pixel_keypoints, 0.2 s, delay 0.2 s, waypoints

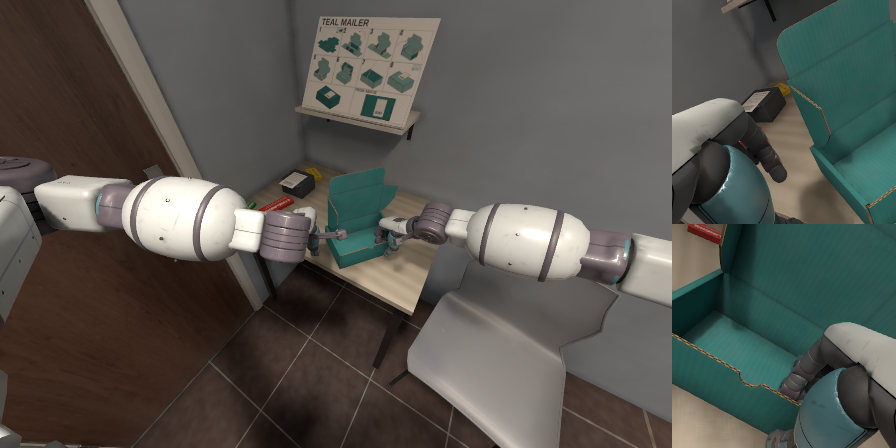R 169 84 784, -8 71 69, -36 -67 65, 20, tips 21 38 153, 30 78 155, 6 80 154. L -63 51 650, 12 57 81, 18 79 -58, 25, tips 22 -26 154, 23 -90 155, 8 -54 93. Base. Head 18 44. Camera 1424, 0 -72 -69

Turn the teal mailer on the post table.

R557497490550539497546530486t500506500i500492500m500494500 L468488500478537496476513504t500500500i500500500m500500500 B500500500 E499501
